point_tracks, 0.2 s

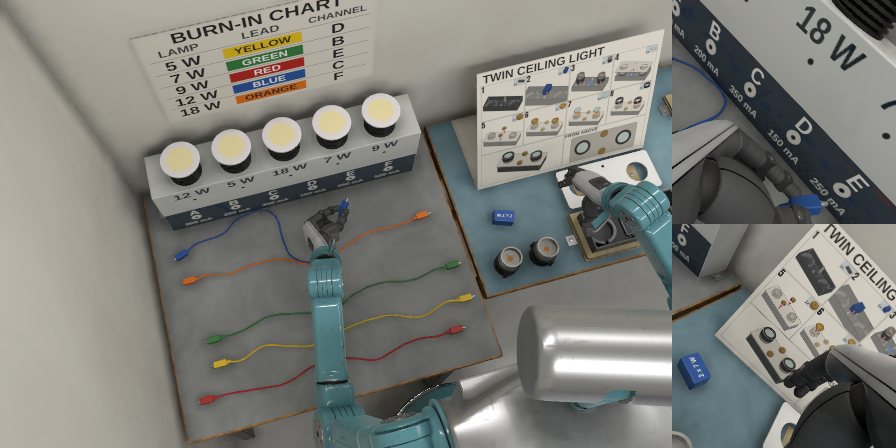R 500 -36 1392, 3 43 90, -27 -87 42, 96, tips 15 -12 123, 21 106 124, 4 106 125. L 8 -25 1480, 59 -54 60, 79 23 -56, 1, tips 18 -35 124, 20 -58 126, 6 -45 63. Base. Camera 1445, -1 -36 -93
0: (593.5, 177.5, 1.283)
1: (586.6, 229.9, 1.368)
2: (563.4, 182.1, 1.416)
3: (0.015, -0.012, 0.123)
4: (0.021, 0.106, 0.124)
5: (0.004, 0.106, 0.125)
10: (305.4, 241.9, 1.407)
11: (342.4, 212.8, 1.474)
12: (334.7, 210.7, 1.486)
13: (0.018, -0.035, 0.124)
14: (0.020, -0.058, 0.126)
15: (0.006, -0.045, 0.063)
base: (0.000, 0.000, 0.000)

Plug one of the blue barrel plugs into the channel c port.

0: (593.4, 177.6, 1.284)
1: (586.6, 229.9, 1.368)
2: (563.4, 182.1, 1.416)
10: (295.4, 251.4, 1.402)
11: (328.3, 217.6, 1.471)
12: (321.0, 217.0, 1.482)
13: (0.019, -0.050, 0.120)
14: (0.019, -0.042, 0.120)
